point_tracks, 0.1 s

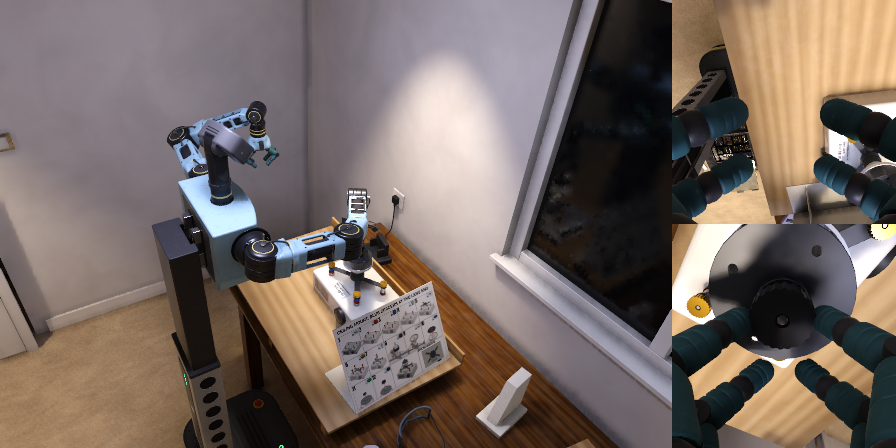R 69 83 1967, -3 80 60, -42 54 -73, 32, tips 18 -25 131, 19 23 131, -19 15 128, -19 -14 129. L -291 -224 2017, -2 80 60, 93 -21 31, 35, tips 19 25 110, 19 -25 110, -19 -25 110, -19 25 110. Base. Camera 1607, 3 -80 -60
0: (354.8, 219.5, 1.895)
1: (356.0, 241.3, 1.986)
2: (350.5, 249.2, 1.948)
3: (0.018, -0.025, 0.131)
4: (0.019, 0.023, 0.131)
5: (-0.019, 0.015, 0.128)
6: (-0.019, -0.014, 0.129)
10: (257.4, 136.8, 1.944)
11: (266.4, 163.5, 2.025)
12: (252.6, 166.1, 2.008)
13: (0.019, 0.025, 0.110)
14: (0.019, -0.025, 0.110)
15: (-0.019, -0.025, 0.110)
16: (-0.019, 0.025, 0.110)
base: (0.000, 0.000, 0.000)

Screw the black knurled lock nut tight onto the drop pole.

0: (356.4, 218.2, 1.901)
1: (358.6, 242.2, 1.982)
2: (351.0, 245.5, 1.965)
3: (0.019, -0.002, 0.122)
4: (0.019, -0.010, 0.115)
5: (-0.019, -0.008, 0.117)
6: (-0.019, 0.008, 0.116)
10: (257.3, 136.9, 1.944)
11: (266.4, 163.5, 2.025)
12: (252.5, 166.1, 2.008)
13: (0.019, 0.026, 0.110)
16: (-0.019, 0.025, 0.109)
